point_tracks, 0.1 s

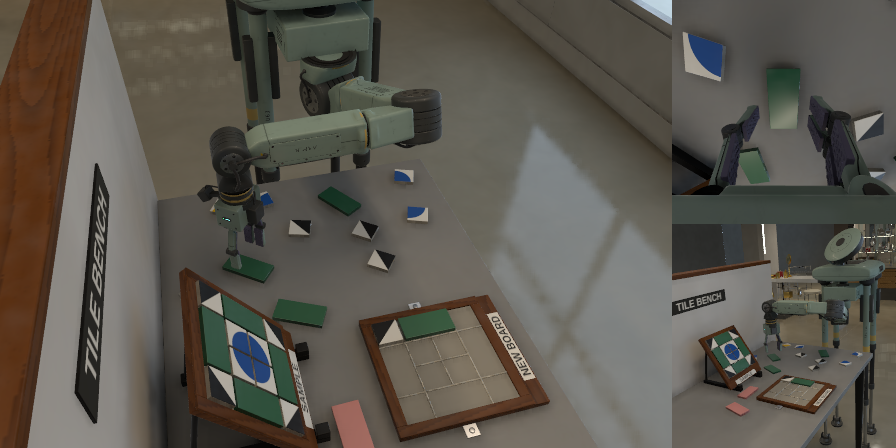R -186 52 1145, 0 73 69, 40 -63 67, 63. Base. Camera 885, 0 -73 -69
0: (237.6, 204.6, 1.063)
1: (234.0, 261.9, 1.117)
2: (254.5, 235.1, 1.173)
base: (0.000, 0.000, 0.000)

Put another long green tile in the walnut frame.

0: (238.1, 205.7, 1.065)
1: (234.2, 262.9, 1.119)
2: (254.8, 236.2, 1.175)
